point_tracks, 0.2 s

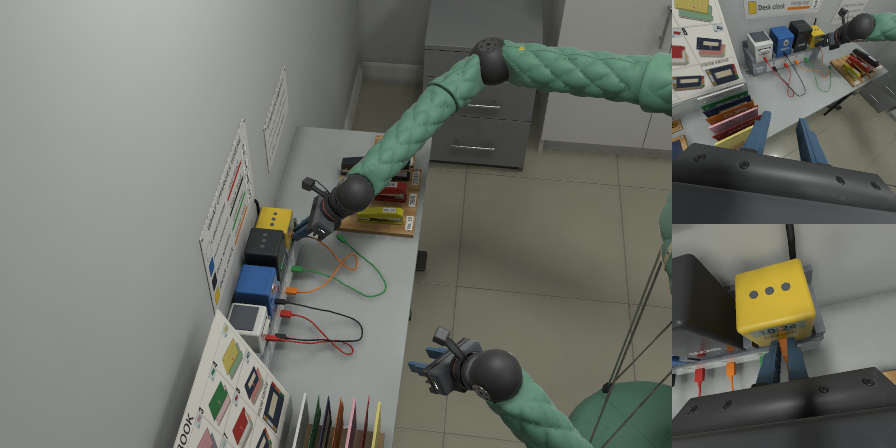R -93 22 2215, -65 44 62, 15 -72 68, 11. L 165 255 1701, -50 1 87, 76 -49 44, 36. Base. Camera 1724, -3 -69 -72
0: (328.6, 209.8, 2.141)
1: (295.9, 236.6, 2.205)
2: (298.1, 227.4, 2.226)
10: (462.2, 367.3, 1.597)
11: (433.3, 350.6, 1.714)
12: (411.9, 367.3, 1.689)
base: (0.000, 0.000, 0.000)

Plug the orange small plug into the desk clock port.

0: (327.0, 209.4, 2.142)
1: (294.2, 234.1, 2.209)
2: (295.7, 228.2, 2.222)
10: (462.0, 367.4, 1.597)
11: (433.2, 350.7, 1.714)
12: (411.8, 367.4, 1.689)
